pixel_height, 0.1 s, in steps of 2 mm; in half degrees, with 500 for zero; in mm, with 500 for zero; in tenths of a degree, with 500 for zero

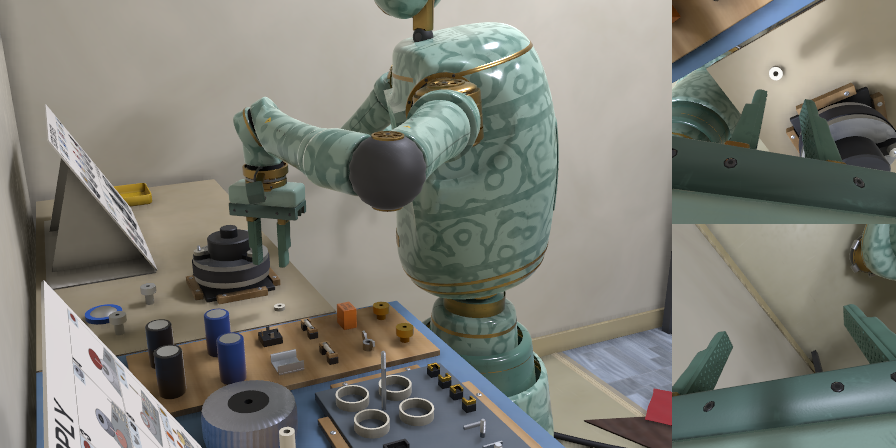R 232 576 1899, 2 100 1, 0 1 -100, 110. L -117 420 1076, 0 100 0, -95 0 31, 34. Base. Camera 1328, -1 32 95, 100 3 0

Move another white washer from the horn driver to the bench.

R427195376 L250234470499525499500 B500500500
